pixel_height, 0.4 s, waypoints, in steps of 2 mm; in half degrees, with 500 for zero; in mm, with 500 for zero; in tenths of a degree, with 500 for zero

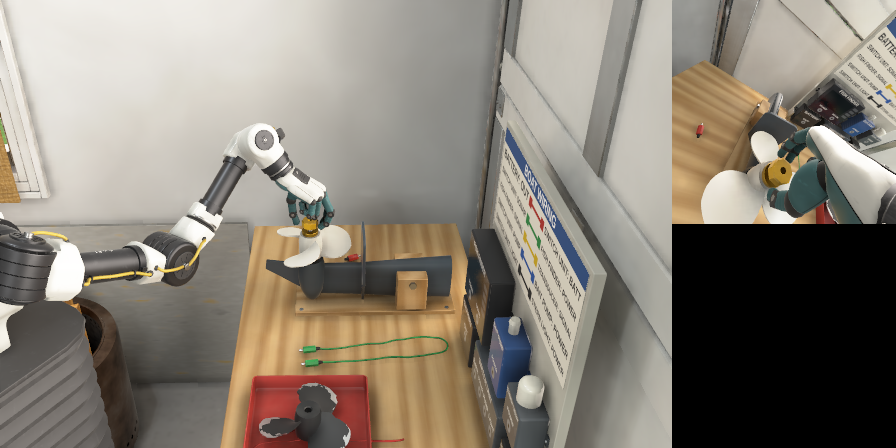R -65 823 1339, -1 100 0, 98 1 -18, 44, tips 15 17 124, 24 76 125, 6 76 125, -10 40 61, -21 40 56. Base. Camera 1872, 0 53 85, 100 1 0

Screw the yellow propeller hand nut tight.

R309220525500388500501t500500500i500500500m500500500r500500504l500500503 B500500500
